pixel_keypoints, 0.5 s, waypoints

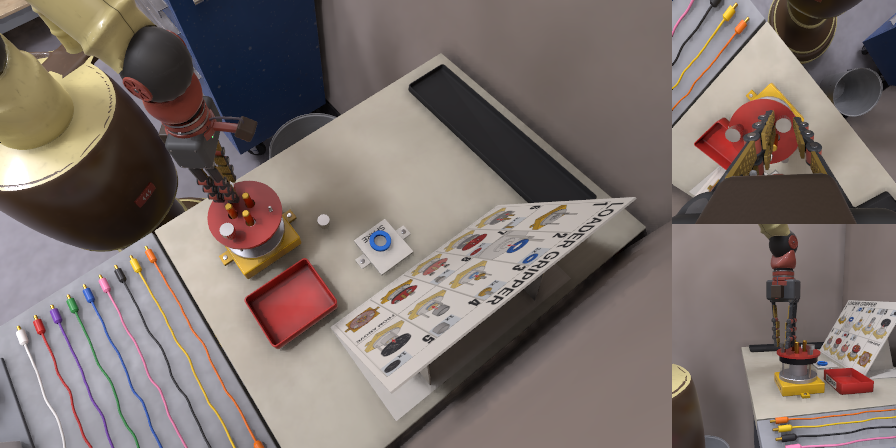R -195 -70 738, 5 42 91, 6 -91 41, 29. Base. Camera 784, -5 -41 -91

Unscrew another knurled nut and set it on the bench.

R367381504389448512391433495 B500501500
